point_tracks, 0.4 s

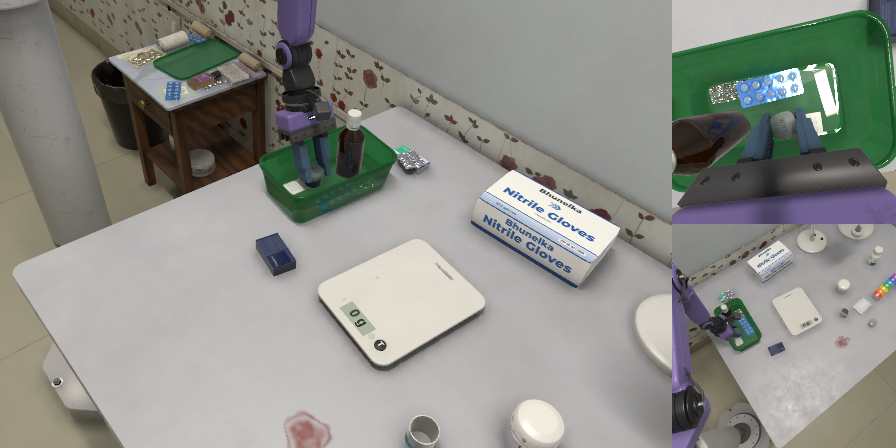R -40 -98 1025, 14 88 45, -80 37 -47, 32. Camera 680, 8 -72 -69
0: (302.7, 107.5, 0.971)
1: (325.2, 166.0, 1.037)
2: (302.0, 175.1, 1.013)

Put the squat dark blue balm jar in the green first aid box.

0: (302.7, 107.3, 0.971)
1: (328.4, 164.6, 1.040)
2: (298.6, 176.3, 1.009)
